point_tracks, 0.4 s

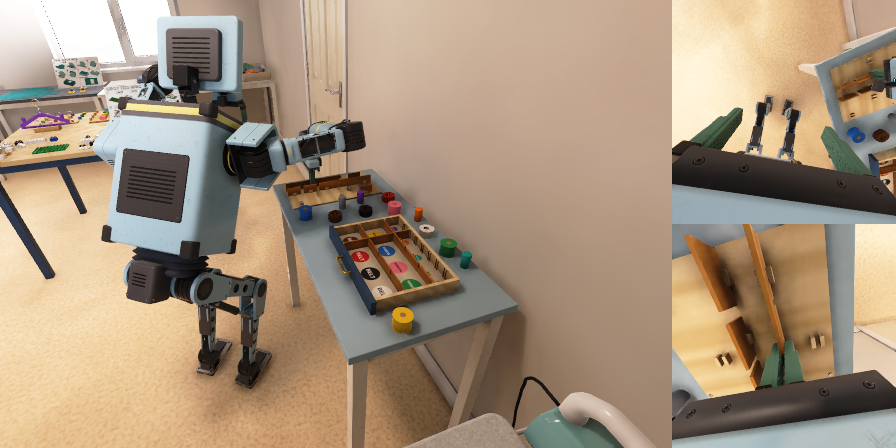R -107 -189 1579, 3 84 54, -33 -50 80, 4. L -423 -409 1416, 2 84 54, 95 15 -27, 110. Base. Camera 720, -2 -84 -54
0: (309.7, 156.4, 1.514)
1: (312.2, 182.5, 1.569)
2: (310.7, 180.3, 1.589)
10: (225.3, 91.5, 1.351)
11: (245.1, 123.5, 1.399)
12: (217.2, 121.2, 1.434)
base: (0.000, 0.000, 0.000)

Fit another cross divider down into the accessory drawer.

0: (309.8, 143.9, 1.473)
1: (312.1, 171.0, 1.530)
2: (311.1, 169.1, 1.547)
10: (225.2, 91.4, 1.351)
11: (245.0, 123.4, 1.399)
12: (217.1, 121.1, 1.434)
